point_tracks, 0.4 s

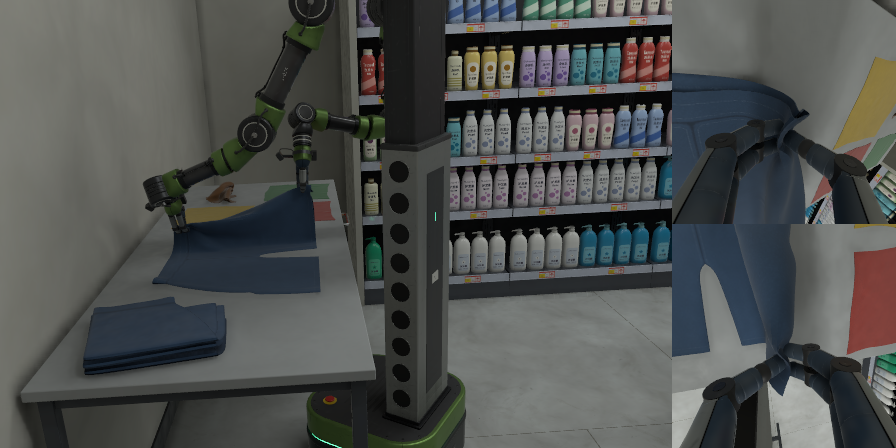R -110 -116 1960, -2 88 48, -8 -48 88, 0, tips 0 -6 141, 12 8 144, -12 9 144. L -498 9 1948, 13 70 71, -11 -70 71, 0, tips 0 8 141, 12 -9 144, -12 -9 145. Base. Camera 1452, -4 -95 -30
0: (301.3, 153.6, 1.903)
1: (301.8, 189.0, 1.951)
2: (301.6, 186.4, 1.969)
3: (0.000, -0.006, 0.141)
4: (0.012, 0.008, 0.144)
5: (-0.012, 0.009, 0.144)
10: (171.0, 199.2, 1.863)
11: (183.0, 223.6, 1.955)
12: (182.6, 227.9, 1.941)
13: (0.000, 0.008, 0.141)
14: (0.012, -0.009, 0.144)
15: (-0.012, -0.009, 0.145)
base: (0.000, 0.000, 0.000)

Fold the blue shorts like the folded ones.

0: (301.1, 148.3, 1.856)
1: (301.5, 184.2, 1.908)
2: (301.3, 181.4, 1.926)
3: (0.000, 0.011, 0.131)
4: (0.012, -0.008, 0.137)
5: (-0.012, -0.007, 0.137)
10: (168.2, 200.7, 1.835)
11: (181.4, 221.5, 1.936)
12: (181.2, 226.3, 1.924)
13: (0.000, -0.011, 0.131)
14: (0.012, 0.007, 0.137)
15: (-0.012, 0.007, 0.137)
